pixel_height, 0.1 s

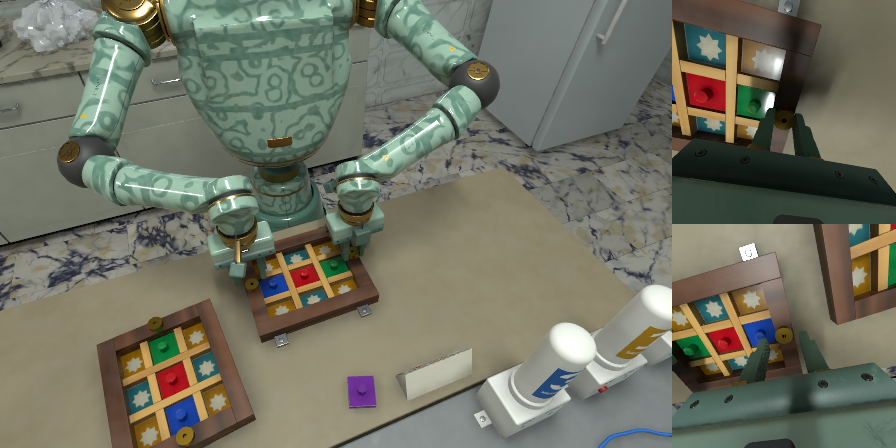R -168 677 473, 0 100 -1, -93 0 -37, 42. L 42 710 560, 0 100 1, 93 0 37, 25. Base. Camera 761, 1 74 67, 100 -1 0

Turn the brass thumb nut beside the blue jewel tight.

R249275080 L352251051500500500475 B500500500
